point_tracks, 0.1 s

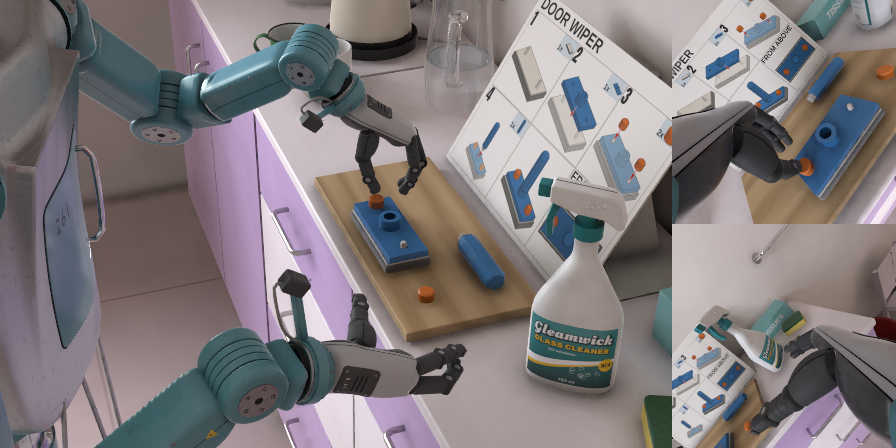R 75 112 1189, 34 -34 88, 87 48 -15, 96, tips 15 -12 123, 21 106 124, 4 106 125. L 76 -56 1585, 3 83 56, -100 4 -1, 24, tips 15 -27 124, 21 -67 125, 4 -66 125. Base. Camera 1710, -2 -83 -55
0: (370.7, 381.2, 1.084)
1: (358.5, 301.8, 1.197)
2: (454.0, 355.8, 1.180)
3: (0.015, -0.012, 0.123)
4: (0.021, 0.106, 0.124)
5: (0.004, 0.106, 0.125)
10: (387.9, 108.1, 1.518)
11: (372.8, 183.8, 1.585)
12: (404.1, 182.4, 1.585)
13: (0.015, -0.027, 0.124)
14: (0.021, -0.067, 0.125)
15: (0.004, -0.066, 0.125)
base: (0.000, 0.000, 0.000)

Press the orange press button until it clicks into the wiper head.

0: (370.6, 381.2, 1.084)
1: (358.4, 301.8, 1.197)
2: (454.0, 355.7, 1.180)
10: (390.1, 110.0, 1.520)
11: (374.9, 185.5, 1.587)
12: (406.3, 184.0, 1.587)
14: (0.021, -0.066, 0.125)
